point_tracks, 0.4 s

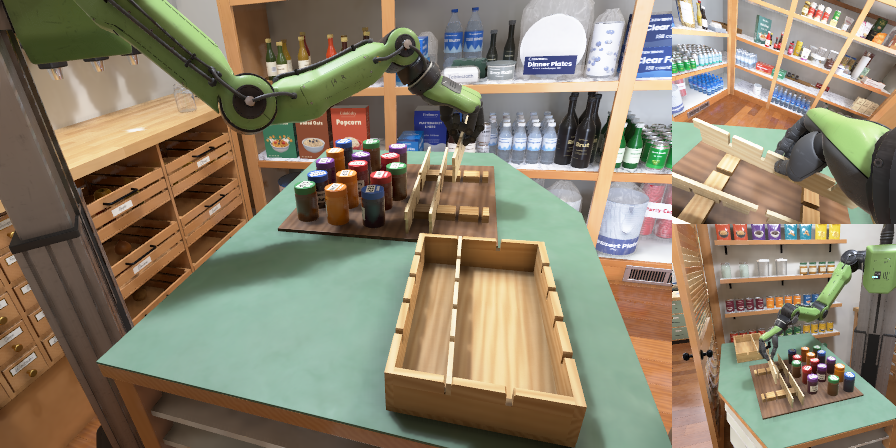R 257 -177 845, 24 73 64, 93 3 -38, 0, tips 16 39 124, 24 53 125, 7 53 125, -10 41 57. Base. Camera 1293, -8 -88 -46
0: (458.6, 80.0, 0.767)
1: (456.2, 136.3, 0.848)
2: (466.4, 135.8, 0.841)
3: (0.016, 0.039, 0.124)
4: (0.024, 0.053, 0.125)
5: (0.007, 0.053, 0.125)
6: (-0.010, 0.041, 0.057)
base: (0.000, 0.000, 0.000)

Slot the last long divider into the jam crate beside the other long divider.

0: (459.1, 76.4, 0.765)
1: (456.5, 133.2, 0.846)
2: (466.8, 132.7, 0.838)
3: (0.019, 0.059, 0.116)
4: (0.022, 0.044, 0.121)
5: (0.005, 0.043, 0.120)
base: (0.000, 0.000, -0.001)
